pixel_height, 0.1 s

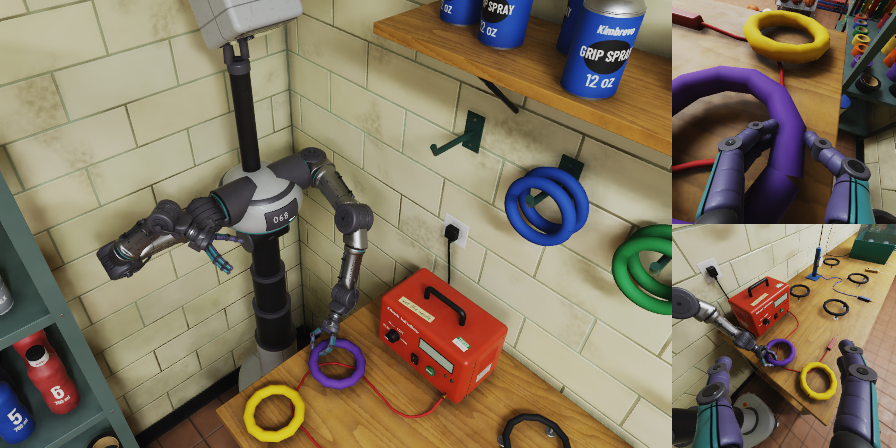R -235 849 876, 84 53 -14, -14 -3 -99, 83, tips 0 -50 96, 8 49 97, -8 49 97. L -51 1255 906, -43 61 -66, -84 -1 54, 20, tips 0 21 95, 8 -10 97, -8 -11 98. Camera 1297, 0 65 76, 100 0 0

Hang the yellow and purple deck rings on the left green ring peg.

R233253448 L316337078504499495485t500471486i500526483m500529482
